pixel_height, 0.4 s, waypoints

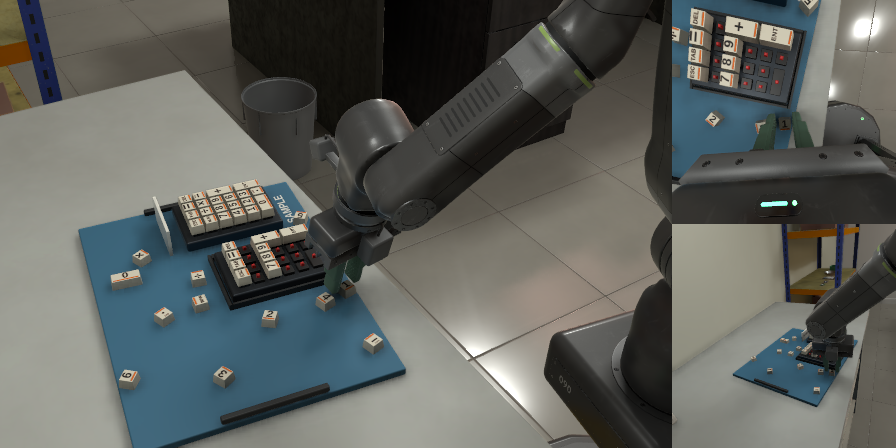R 5 652 756, -16 97 20, 78 0 63, 23. Base. Camera 685, 0 60 80, 100 1 0

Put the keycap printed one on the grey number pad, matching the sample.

R342273036500500500490
